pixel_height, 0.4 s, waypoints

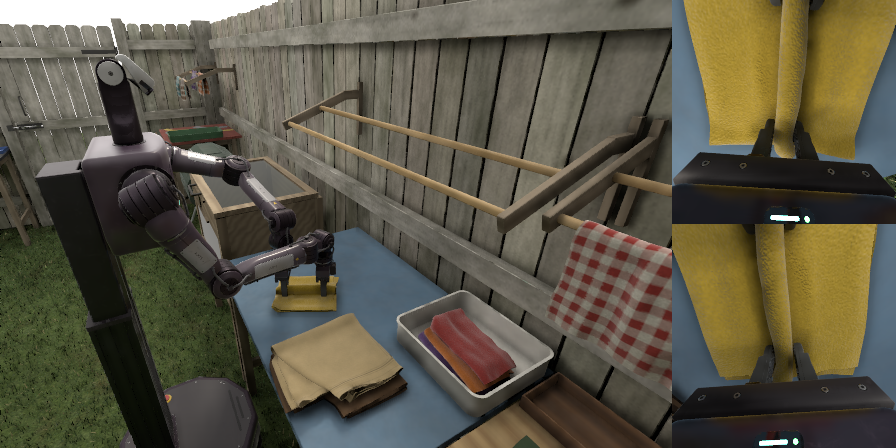R -52 792 1060, 0 100 0, 2 0 100, 27. L -194 792 1061, 0 100 0, -1 0 -100, 26. Base. Camera 811, 0 44 90, 100 1 0

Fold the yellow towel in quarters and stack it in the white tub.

R323290016500500500496 L284290016500500501496 B500500500
